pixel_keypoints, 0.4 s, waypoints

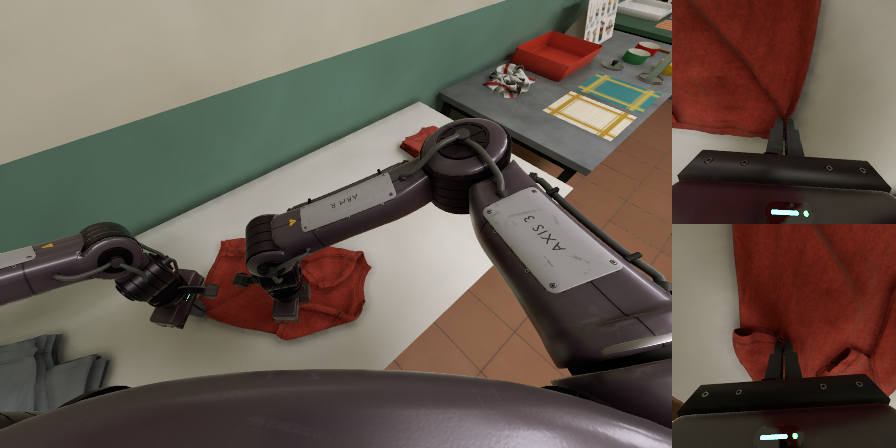R -101 200 614, 0 58 81, -1 -81 58, 3. L -328 209 613, 0 56 83, -12 82 -56, 3. Base. Head 0 54. Camera 637, 0 -58 -81

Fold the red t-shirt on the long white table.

R451584477458618484459609478 L338589500361628491364618487 B500500500 E500499
